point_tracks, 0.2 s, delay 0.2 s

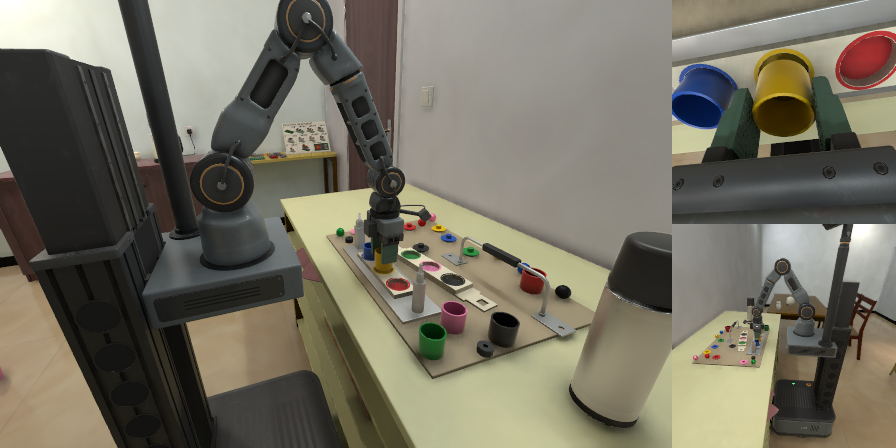R 120 73 753, 4 93 37, 31 34 -89, 46. Base. Camera 1181, -4 -93 -37
0: (383.7, 207.0, 0.708)
1: (377.0, 246.9, 0.782)
2: (388.9, 258.2, 0.724)
base: (0.000, 0.000, 0.000)

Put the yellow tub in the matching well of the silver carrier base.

0: (383.7, 208.2, 0.709)
1: (377.3, 248.2, 0.781)
2: (388.6, 259.0, 0.726)
